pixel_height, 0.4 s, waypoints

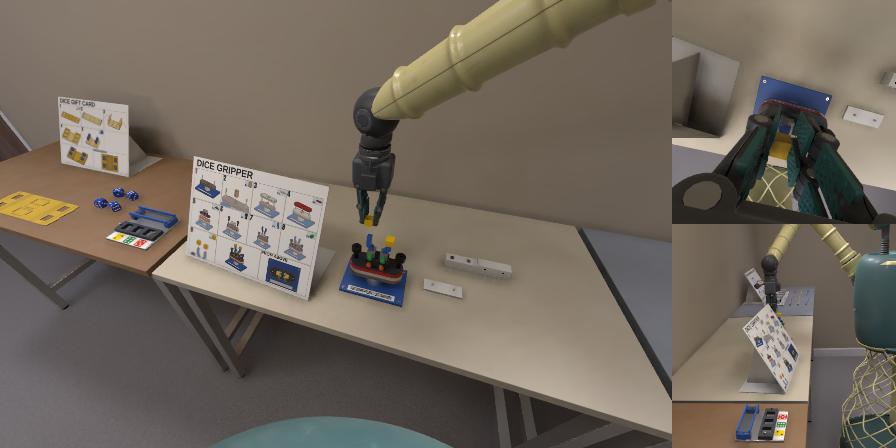R 84 390 499, 4 100 0, 95 -4 -32, 19. Base. Camera 604, 0 65 76, 100 0 0

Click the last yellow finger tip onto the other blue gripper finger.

R371222197499498500491 B500500500
